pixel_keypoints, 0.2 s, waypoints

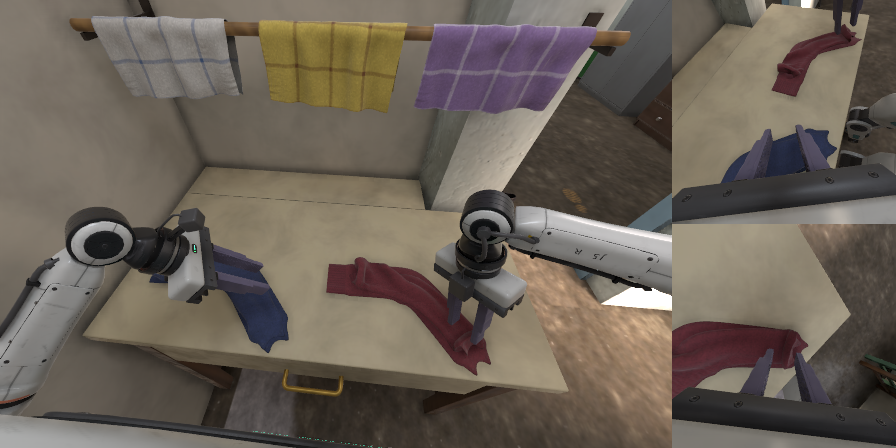R 254 201 496, 17 82 55, 50 41 -76, 40. L -159 109 515, 53 37 77, 41 69 -60, 44. Base. Head 6 49. Camera 1337, 0 -66 -75

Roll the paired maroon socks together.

R647600463616635489645675488 L367556500425598500418560500 B500500500
